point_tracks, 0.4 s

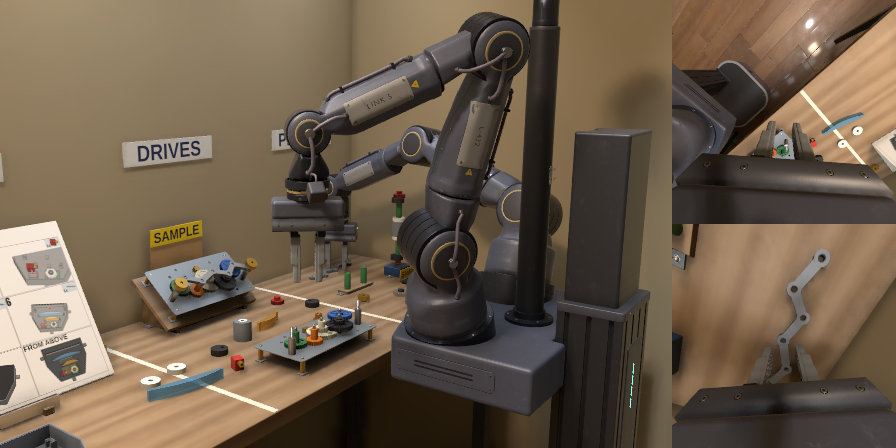R 2 115 2013, 0 98 20, -99 -3 14, 32. L -45 79 1140, 0 98 20, -99 2 -10, 23. Camera 524, 0 -98 -20
0: (335.8, 222.1, 1.990)
1: (344.9, 264.6, 2.010)
2: (326.5, 263.9, 2.017)
10: (306.4, 197.8, 1.116)
11: (293.1, 273.0, 1.138)
12: (320.2, 272.4, 1.142)

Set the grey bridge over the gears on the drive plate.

0: (335.5, 222.2, 1.989)
1: (338.9, 264.5, 2.011)
2: (331.9, 264.2, 2.014)
10: (306.3, 197.9, 1.116)
11: (293.1, 273.0, 1.138)
12: (320.2, 272.4, 1.142)
